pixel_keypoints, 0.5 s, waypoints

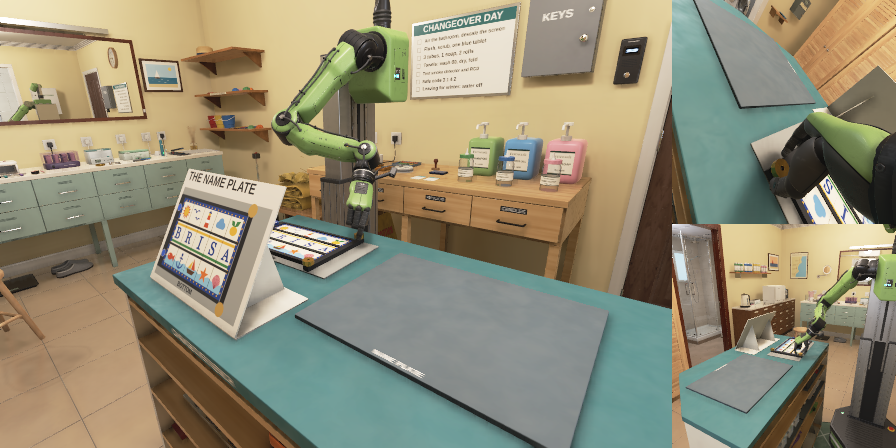R 66 23 963, -11 94 33, -16 31 -94, 21, tips 15 22 124, 15 72 126, 7 43 74, -10 40 66. Base. Camera 367, -3 -95 -32

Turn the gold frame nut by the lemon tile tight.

R531447529516509501530515506t500500500i500500500m500500500r500500500
